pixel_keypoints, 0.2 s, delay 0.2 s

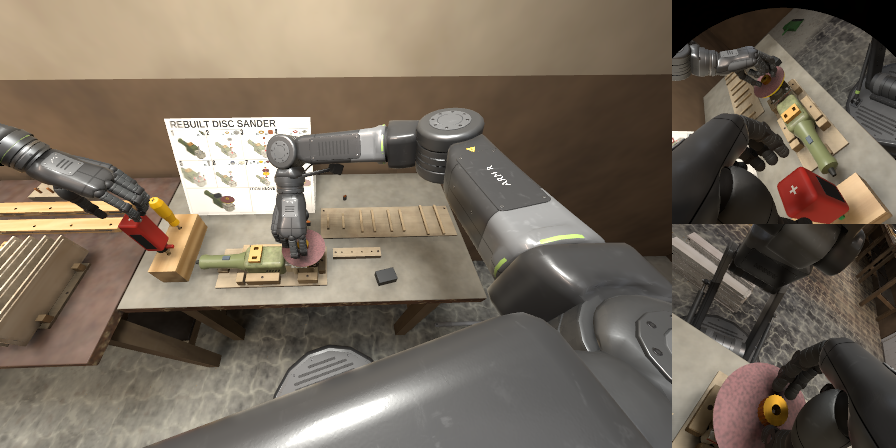R -86 48 593, -1 60 80, 1 80 -60, 33, tips 15 23 125, 24 70 125, 6 71 126, -9 40 66, -21 39 60. L -453 -20 492, 0 59 81, -100 -4 3, 62, tips 15 -8 124, 21 -85 125, 4 -86 125, -12 -86 122, -28 -88 109. Base. Head -17 53. Camera 639, 0 -59 -81

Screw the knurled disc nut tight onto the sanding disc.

R459482501466516496465538507t500506500i500495500m500494500r500499500l501500500 L231418500266483500302485500t500500500i500499500m500500500r500500500l500501500 B500500500
